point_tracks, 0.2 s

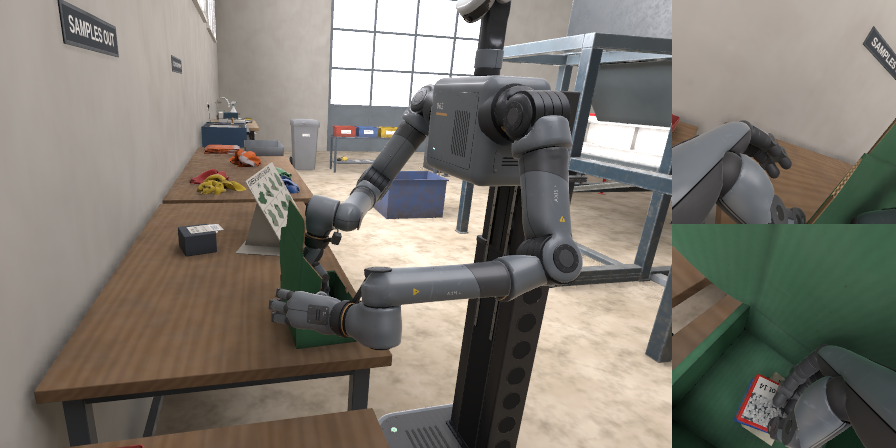R -42 185 1067, 41 83 38, -88 47 -8, 10, tips 17 32 123, 25 59 123, 6 59 124, -14 62 121. L -80 155 873, -30 5 95, 95 11 29, 45, tips 16 -17 123, 26 -78 125, 6 -79 125, -15 -79 121. Base. Camera 563, 4 -95 -30
0: (297.3, 258.1, 1.022)
1: (323.7, 293.1, 1.068)
2: (313.0, 298.9, 1.066)
3: (0.017, 0.032, 0.123)
4: (0.025, 0.059, 0.123)
5: (0.006, 0.059, 0.124)
6: (-0.014, 0.062, 0.121)
10: (310.2, 305.4, 0.759)
11: (311.3, 298.5, 0.882)
12: (280.8, 296.8, 0.864)
13: (0.016, -0.017, 0.123)
14: (0.026, -0.078, 0.125)
15: (0.006, -0.079, 0.125)
16: (-0.015, -0.079, 0.121)
base: (0.000, 0.000, 0.000)

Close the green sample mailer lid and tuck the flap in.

0: (297.3, 260.8, 1.025)
1: (324.6, 294.9, 1.071)
2: (312.5, 301.7, 1.069)
3: (0.017, 0.031, 0.123)
4: (0.025, 0.063, 0.125)
5: (0.006, 0.062, 0.125)
6: (-0.014, 0.063, 0.121)
10: (319.0, 295.4, 0.780)
11: (319.1, 289.8, 0.904)
12: (288.3, 287.3, 0.884)
13: (0.017, -0.014, 0.124)
15: (0.006, -0.078, 0.125)
16: (-0.016, -0.079, 0.121)
